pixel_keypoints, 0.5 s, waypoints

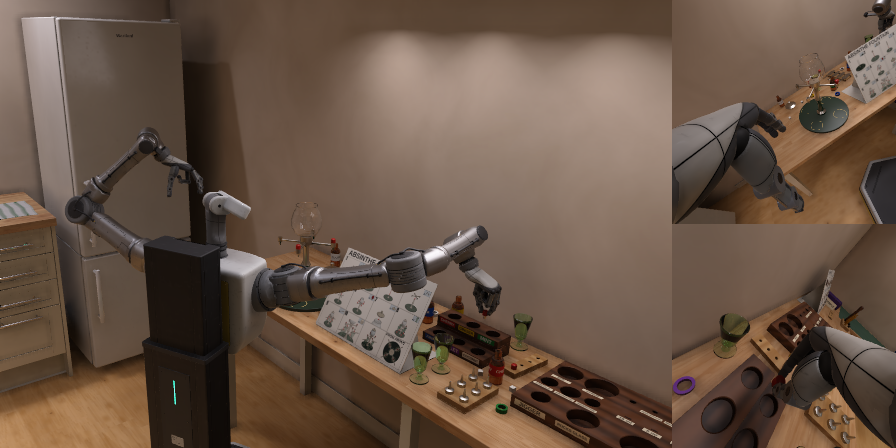R 487 281 1893, -2 95 30, 79 20 -58, 3, tips 16 37 134, 17 63 135, 7 49 68, -11 47 60. L -567 -120 2188, 7 99 15, -84 14 -53, 99, tips 9 6 133, 26 -109 135, 7 -109 135, -11 -44 72. Base. Camera 1782, 3 -95 -30

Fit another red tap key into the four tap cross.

R603538565598586562602587566t504532486i507467483m500500500r500500500 L346403500332454499365448501t500501500i500500500m500500500r500500500
